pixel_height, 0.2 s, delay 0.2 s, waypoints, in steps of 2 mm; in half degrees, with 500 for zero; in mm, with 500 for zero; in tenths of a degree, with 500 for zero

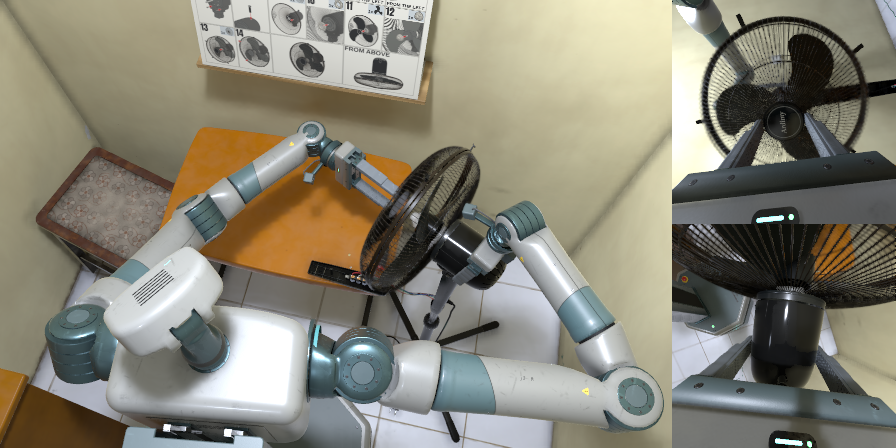R 272 1275 524, -14 98 13, 65 -1 76, 108. L 98 1267 675, 75 2 -66, -1 100 2, 77. Base. Camera 2259, -3 90 44, 100 3 0

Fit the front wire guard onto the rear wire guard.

R473260492500500501490 L388197496500500500490 B500500500
